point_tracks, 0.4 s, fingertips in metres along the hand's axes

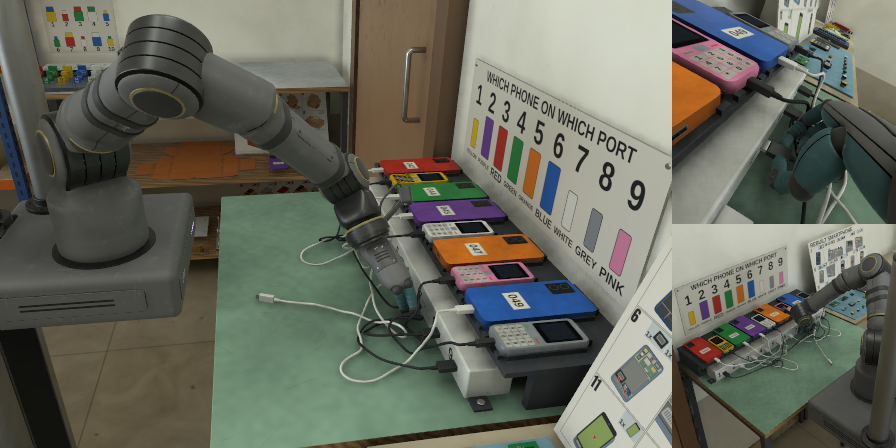R 112 125 806, 38 78 49, 17 47 -87, 5, tips 12 26 91, 15 50 93, 6 38 53. Base. Camera 502, 1 -89 -46
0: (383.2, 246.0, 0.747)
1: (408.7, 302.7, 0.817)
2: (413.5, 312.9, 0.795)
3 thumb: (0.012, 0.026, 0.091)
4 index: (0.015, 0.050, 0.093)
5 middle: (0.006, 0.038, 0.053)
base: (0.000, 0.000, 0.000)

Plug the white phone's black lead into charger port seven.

0: (386.4, 245.0, 0.748)
1: (412.0, 302.6, 0.816)
2: (416.0, 310.7, 0.799)
3 thumb: (0.016, 0.045, 0.081)
4 index: (0.019, 0.032, 0.081)
